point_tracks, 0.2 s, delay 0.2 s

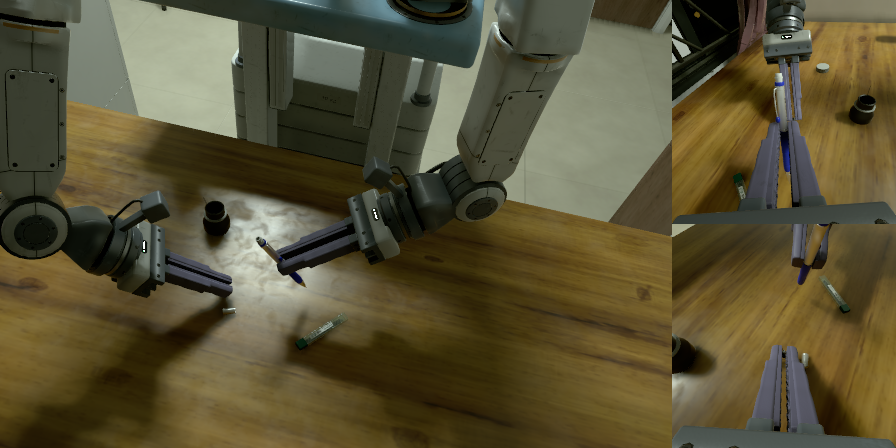R -154 82 703, 66 35 66, 19 77 -61, 4. L -62 46 661, -91 37 18, -19 -77 61, 9. Camera 1386, 9 -63 -77
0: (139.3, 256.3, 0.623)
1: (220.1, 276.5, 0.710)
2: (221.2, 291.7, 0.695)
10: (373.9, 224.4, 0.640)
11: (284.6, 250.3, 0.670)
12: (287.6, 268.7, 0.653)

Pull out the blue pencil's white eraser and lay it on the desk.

0: (140.7, 261.3, 0.633)
1: (220.6, 281.9, 0.718)
2: (221.4, 294.4, 0.706)
10: (373.9, 224.4, 0.640)
11: (285.0, 252.9, 0.667)
12: (287.1, 265.8, 0.655)
